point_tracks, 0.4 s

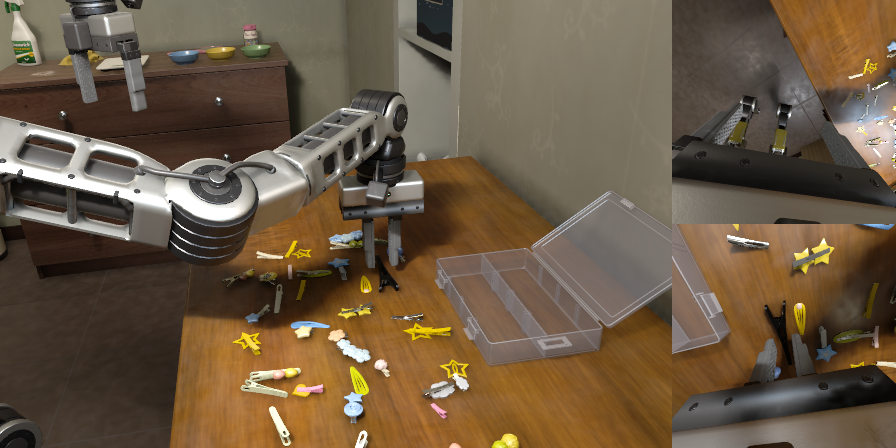R 66 47 865, 5 90 43, -99 10 -9, 23. L -334 -189 902, 5 90 43, 81 21 -54, 110. Camera 1197, -5 -90 -43
0: (379.2, 177.8, 0.814)
1: (395.5, 254.3, 0.867)
2: (366.3, 257.4, 0.863)
10: (94.2, 12.8, 0.850)
11: (139.8, 101.4, 0.866)
12: (86.5, 93.0, 0.937)

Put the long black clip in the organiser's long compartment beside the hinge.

0: (379.6, 186.8, 0.819)
1: (395.8, 262.2, 0.873)
2: (366.8, 265.3, 0.869)
10: (94.2, 12.8, 0.850)
11: (139.8, 101.5, 0.866)
12: (86.5, 93.0, 0.937)
